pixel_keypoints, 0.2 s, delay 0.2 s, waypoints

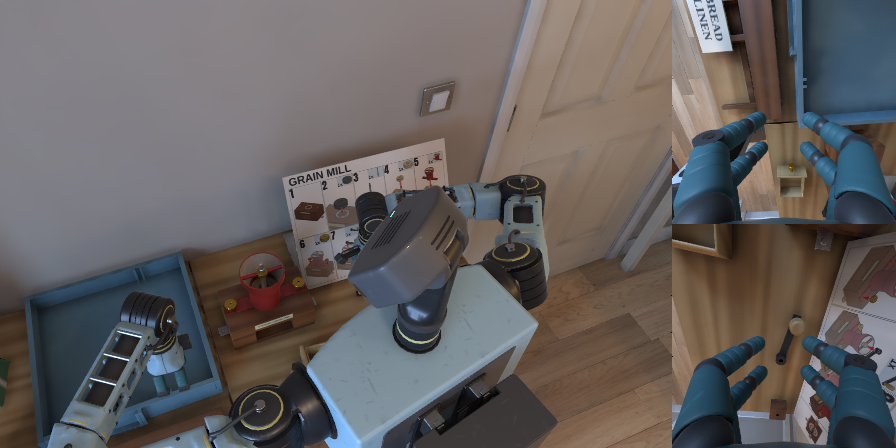R 83 113 1411, 3 61 79, -49 -68 55, 38, tips 19 -27 131, 19 27 131, -19 27 131, -19 -27 131. L -308 286 1138, -2 64 77, -29 -74 61, 36, tips 19 27 131, 19 -26 131, -19 -26 131, -19 26 131. Base. Camera 1274, 2 -64 -77

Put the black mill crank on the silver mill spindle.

R547528511545591505546557512t500500500i500500500m500499500r500501500 L325677500336702501340745498t500500500i500500501m500500500r500499500 B500500499
